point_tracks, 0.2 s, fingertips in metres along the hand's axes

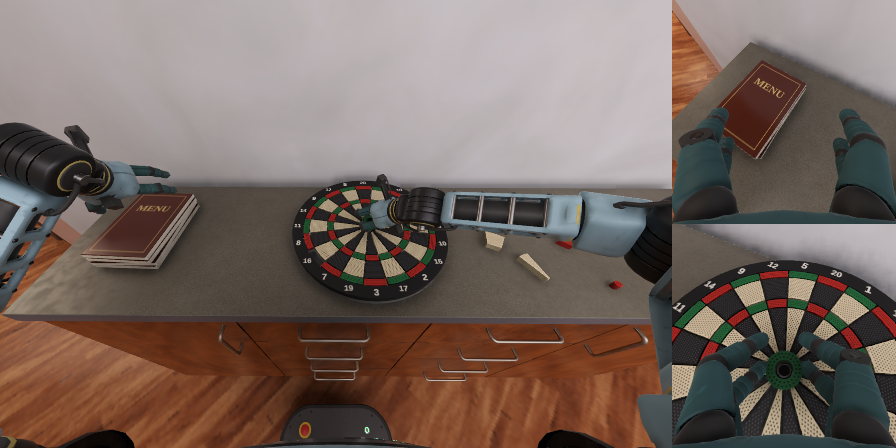R 92 -27 639, -36 2 93, 87 -36 34, 30, tips 19 -23 131, 19 23 131, -19 26 132, -19 -27 132. L -434 -69 479, -35 3 94, 87 -37 34, 112, tips 19 66 131, 19 -66 131, -19 -66 131, -19 66 131. Base. Head 0 47. Camera 522, 0 -68 -73
0: (392.6, 210.6, 0.527)
1: (360.1, 216.6, 0.631)
2: (374.5, 210.4, 0.648)
3 thumb: (0.019, -0.023, 0.131)
4 index: (0.019, 0.023, 0.131)
5 middle: (-0.019, 0.026, 0.132)
6 ring: (-0.019, -0.027, 0.132)
10: (95.7, 178.4, 0.367)
11: (166.6, 181.2, 0.502)
12: (94.3, 200.9, 0.457)
13 thumb: (0.019, 0.066, 0.131)
14 index: (0.019, -0.066, 0.131)
15 middle: (-0.019, -0.066, 0.131)
16 ring: (-0.019, 0.066, 0.131)
base: (0.000, 0.000, 0.000)
head: (0.000, 0.821)

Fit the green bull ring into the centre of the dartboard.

0: (393.2, 211.0, 0.527)
1: (360.6, 216.9, 0.630)
2: (375.0, 210.7, 0.648)
3 thumb: (0.019, -0.024, 0.131)
5 middle: (-0.019, 0.001, 0.123)
6 ring: (-0.019, -0.001, 0.122)
10: (95.8, 178.5, 0.367)
11: (166.6, 181.2, 0.502)
12: (94.3, 200.9, 0.457)
